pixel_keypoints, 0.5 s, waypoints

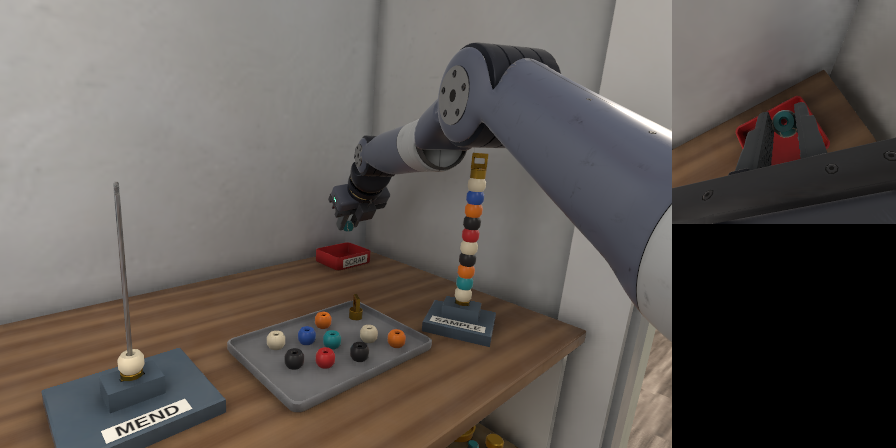R 26 -3 939, -22 52 82, 91 -19 36, 24. Base. Camera 314, 4 -97 -24

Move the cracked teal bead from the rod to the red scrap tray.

R520492513499537514514531510 B500500500
